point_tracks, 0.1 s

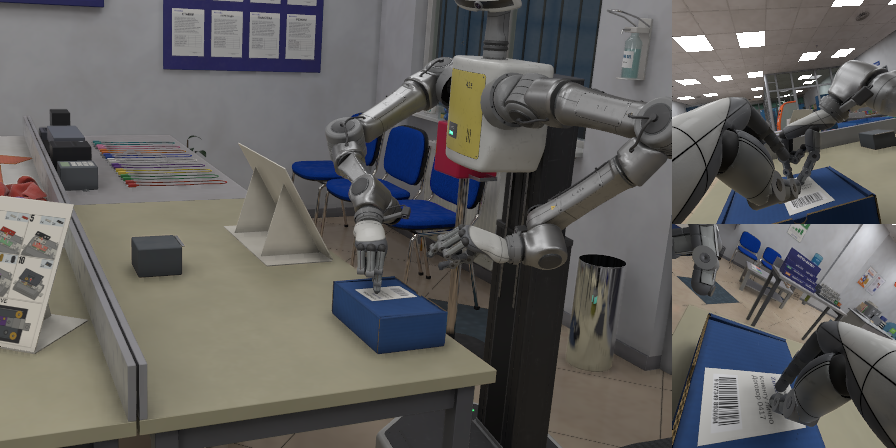R 88 135 1800, 1 100 0, -5 0 -100, 0, tips 17 40 134, 17 60 136, 7 47 80, -10 44 71. L 224 75 1806, -78 48 40, 62 59 51, 14, tips 15 -29 134, 16 -72 135, 7 -47 80, -11 -44 71. Base. Camera 667, 5 -97 -25
0: (375.2, 230.1, 1.800)
1: (375.6, 284.9, 1.810)
2: (375.6, 285.6, 1.790)
3: (0.017, 0.040, 0.134)
4: (0.017, 0.060, 0.136)
5: (0.007, 0.047, 0.080)
6: (-0.010, 0.044, 0.071)
10: (484.4, 231.2, 1.758)
11: (441.8, 261.9, 1.815)
12: (433.2, 253.0, 1.797)
13: (0.015, -0.029, 0.134)
14: (0.016, -0.072, 0.135)
15: (0.007, -0.047, 0.080)
16: (-0.011, -0.044, 0.071)
base: (0.000, 0.000, 0.000)

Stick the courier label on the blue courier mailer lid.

0: (383.4, 233.1, 1.810)
1: (383.8, 287.2, 1.829)
2: (383.8, 288.6, 1.793)
3: (0.013, 0.022, 0.136)
4: (0.017, 0.061, 0.136)
6: (-0.011, 0.044, 0.072)
10: (484.2, 231.2, 1.758)
11: (441.5, 261.7, 1.814)
12: (432.8, 252.7, 1.797)
14: (0.017, -0.071, 0.135)
